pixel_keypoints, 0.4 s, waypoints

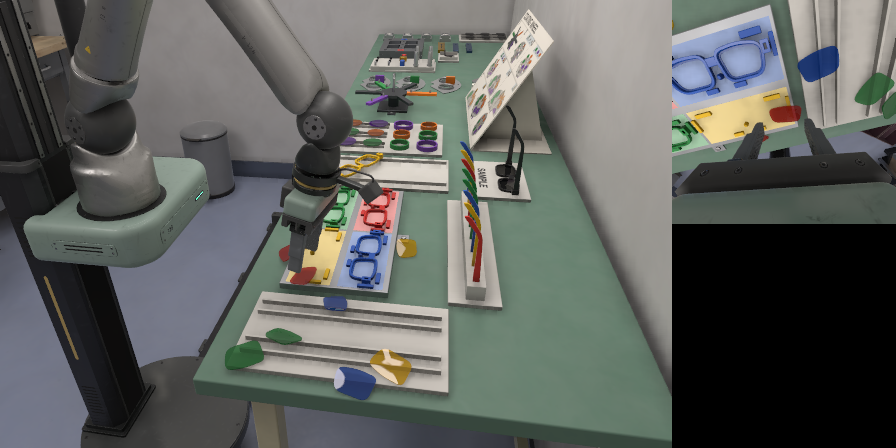R -51 46 827, -16 84 52, -33 45 -83, 58. Camera 522, -3 -86 -51

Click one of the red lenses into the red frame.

R476446500474528500454564500
